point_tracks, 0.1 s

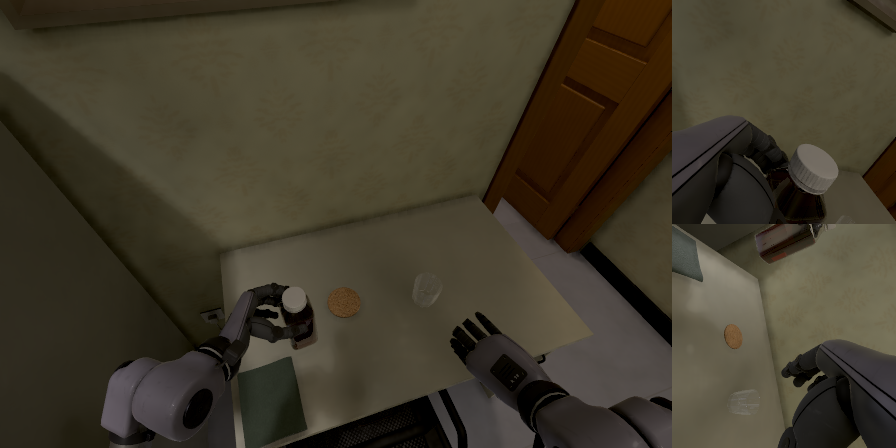R 261 237 567, 36 21 91, -72 -57 41, 96, tips 15 -12 123, 26 106 124, 5 106 125, -16 106 121, -40 102 103. L -75 151 581, 79 9 61, 39 69 -61, 49, tips 14 -9 124, 23 -73 126, 5 -73 125, -13 -73 122, -32 -67 109. Base. Head 3 49. Camera 1657, 0 -66 -75
0: (491.7, 376.0, 0.458)
1: (518.3, 386.9, 0.543)
2: (457.3, 337.1, 0.591)
3: (0.015, -0.012, 0.123)
4: (0.026, 0.106, 0.124)
5: (0.005, 0.106, 0.125)
6: (-0.016, 0.106, 0.121)
7: (-0.040, 0.102, 0.103)
10: (224.9, 314.0, 0.508)
11: (298.6, 325.6, 0.560)
12: (286.5, 292.5, 0.602)
13: (0.014, -0.009, 0.124)
14: (0.023, -0.073, 0.126)
15: (0.005, -0.073, 0.125)
16: (-0.013, -0.073, 0.122)
17: (-0.032, -0.067, 0.109)
base: (0.000, 0.000, 0.000)
head: (0.051, 0.851)

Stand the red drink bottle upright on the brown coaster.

0: (491.5, 376.7, 0.457)
1: (518.2, 387.5, 0.543)
2: (457.1, 337.7, 0.590)
10: (224.3, 314.4, 0.507)
11: (296.8, 322.2, 0.564)
12: (287.3, 296.3, 0.597)
13: (0.018, -0.045, 0.117)
14: (0.022, -0.054, 0.121)
15: (0.005, -0.062, 0.122)
16: (-0.014, -0.069, 0.121)
base: (0.035, -0.014, 0.001)
